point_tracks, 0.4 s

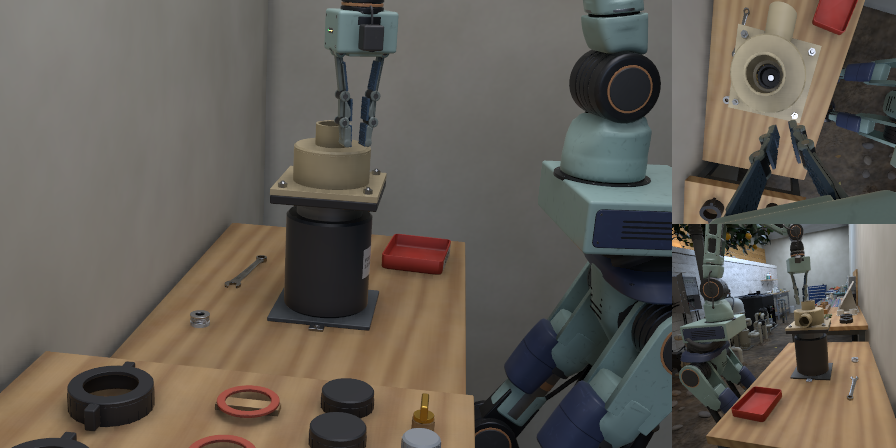R 30 -140 1352, -5 96 29, 94 -6 35, 20. Camera 571, 4 -96 -28
0: (358.9, 51.9, 1.318)
1: (342.6, 131.6, 1.345)
2: (366.6, 130.9, 1.359)

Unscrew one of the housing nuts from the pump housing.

0: (372.7, 81.1, 1.336)
1: (356.2, 159.1, 1.363)
2: (379.7, 158.2, 1.377)
